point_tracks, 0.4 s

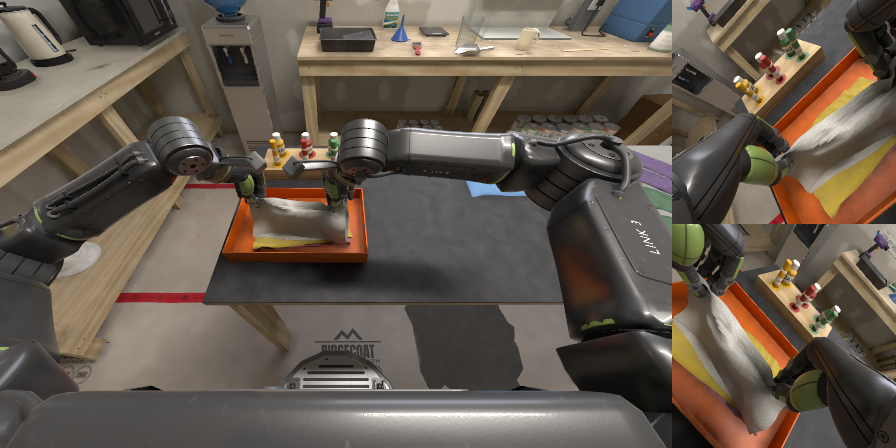R -6 -46 532, -1 68 73, -27 -71 65, 0, tips 15 37 125, 21 50 125, 4 47 125, -13 47 122, -28 49 110. L -189 -52 538, 1 68 73, -19 72 -67, 0, tips 16 -44 123, 21 -57 126, 4 -54 125, -12 -50 122, -28 -52 109. Base. Head 0 52. Camera 495, 0 -61 -79
0: (332.4, 158.4, 0.444)
1: (333.5, 206.2, 0.525)
2: (331.3, 200.7, 0.538)
3: (0.015, 0.037, 0.125)
4: (0.021, 0.050, 0.125)
5: (0.004, 0.047, 0.125)
6: (-0.013, 0.047, 0.122)
7: (-0.028, 0.049, 0.110)
10: (240.6, 156.2, 0.450)
11: (254.5, 203.9, 0.531)
12: (258.1, 198.5, 0.545)
13: (0.016, -0.044, 0.123)
14: (0.021, -0.057, 0.126)
15: (0.004, -0.054, 0.125)
16: (-0.012, -0.050, 0.122)
17: (-0.028, -0.052, 0.109)
base: (0.000, 0.000, 0.000)
head: (0.000, 0.909)

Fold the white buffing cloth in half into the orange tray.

0: (332.9, 159.7, 0.475)
1: (333.7, 206.0, 0.552)
2: (331.5, 201.0, 0.566)
3: (0.016, 0.050, 0.120)
4: (0.020, 0.041, 0.122)
5: (0.005, 0.045, 0.124)
6: (-0.013, 0.048, 0.122)
10: (246.9, 158.2, 0.481)
11: (258.7, 204.0, 0.559)
12: (262.1, 199.0, 0.573)
13: (0.016, -0.049, 0.121)
14: (0.021, -0.051, 0.124)
15: (0.004, -0.053, 0.124)
16: (-0.012, -0.051, 0.122)
head: (0.002, 0.909)
